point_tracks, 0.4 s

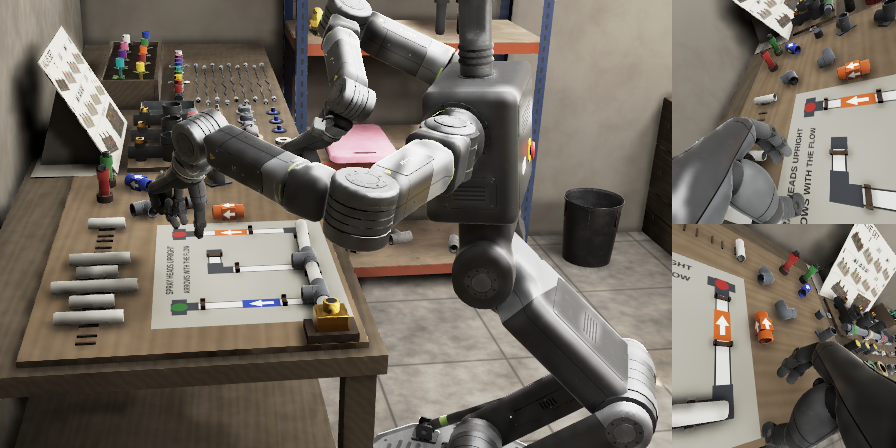R -74 -68 1815, -2 91 41, -90 -19 40, 55, tips 15 12 124, 24 82 126, 6 82 126, -10 41 66, -22 39 59. L -254 2 1575, 5 89 45, 66 31 -69, 44, tips 15 -17 124, 24 -76 125, 7 -76 125, -10 -40 66, -21 -39 60. Base. Camera 1571, 2 -92 -38
0: (297.6, 131.2, 1.766)
1: (314.3, 192.3, 1.800)
2: (281.3, 185.5, 1.830)
3: (0.015, 0.012, 0.124)
4: (0.024, 0.082, 0.126)
5: (0.006, 0.082, 0.126)
6: (-0.010, 0.041, 0.066)
7: (-0.022, 0.039, 0.059)
10: (178.7, 159.7, 1.521)
11: (198.0, 229.8, 1.553)
12: (177.7, 218.3, 1.597)
13: (0.015, -0.017, 0.124)
14: (0.024, -0.076, 0.125)
15: (0.007, -0.076, 0.125)
16: (-0.010, -0.040, 0.066)
17: (-0.021, -0.039, 0.060)
base: (0.000, 0.000, 0.000)

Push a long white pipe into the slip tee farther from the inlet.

0: (301.4, 146.4, 1.705)
1: (320.0, 207.4, 1.749)
2: (281.4, 204.7, 1.756)
7: (-0.022, 0.039, 0.060)
10: (215.3, 178.9, 1.444)
11: (240.1, 249.7, 1.482)
12: (215.8, 238.0, 1.524)
13: (0.015, -0.018, 0.124)
